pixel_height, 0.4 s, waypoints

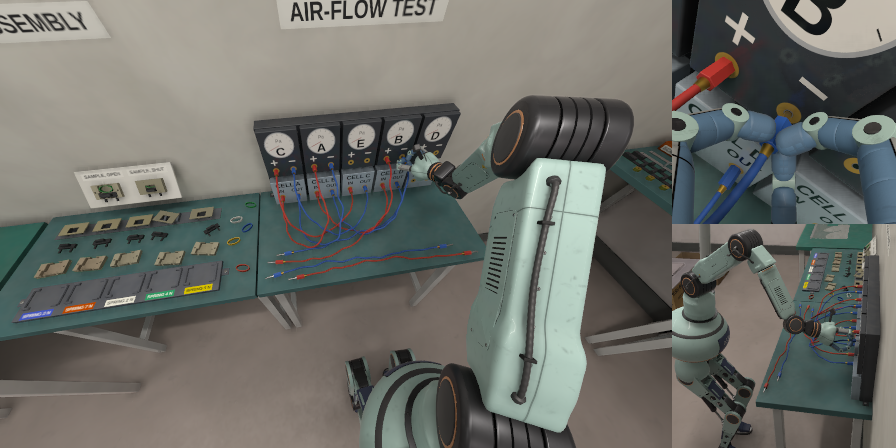R 254 527 678, -38 36 86, 91 -2 41, 6, tips 0 -15 133, 3 2 126, -13 7 133. Base. Head -10 54. Camera 693, 0 81 59, 100 0 0

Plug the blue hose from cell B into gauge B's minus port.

R404158165504503499507t500495500i504503501m496502500 B500500500 E499499
